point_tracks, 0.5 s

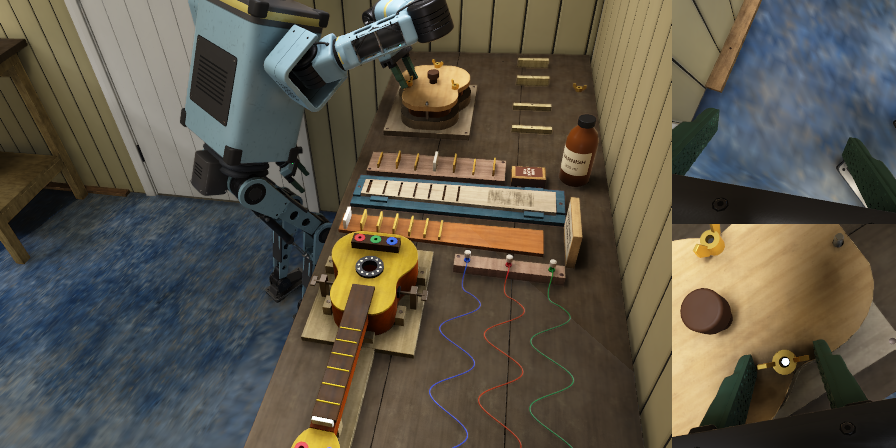R 225 -445 1710, 49 81 34, -58 59 -57, 51. L -141 -187 2435, 61 63 49, -12 68 -72, 110. Base. Camera 1825, -10 -74 -66
0: (390.0, 43.6, 1.669)
1: (413.4, 74.1, 1.730)
2: (401.8, 84.3, 1.690)
10: (285.2, 161.9, 2.376)
11: (300.5, 189.9, 2.388)
12: (305.3, 171.5, 2.482)
base: (0.000, 0.000, 0.000)

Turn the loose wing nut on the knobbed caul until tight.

0: (397.3, 40.9, 1.648)
1: (413.5, 73.4, 1.728)
2: (401.8, 83.7, 1.688)
10: (285.2, 161.9, 2.376)
11: (300.5, 189.9, 2.387)
12: (305.3, 171.5, 2.481)
